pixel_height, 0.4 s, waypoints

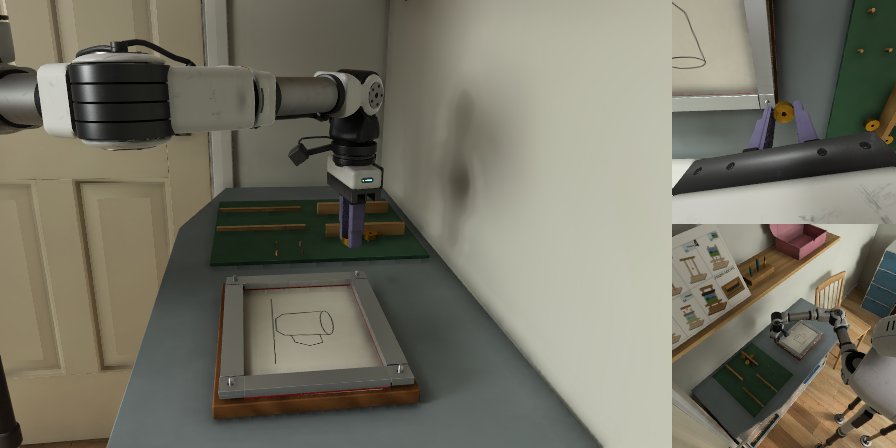R 31 313 823, 0 100 0, -34 0 94, 27. Base. Camera 402, 1 34 94, 100 -2 0

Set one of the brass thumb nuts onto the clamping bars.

R358240092500481499486 B500500500
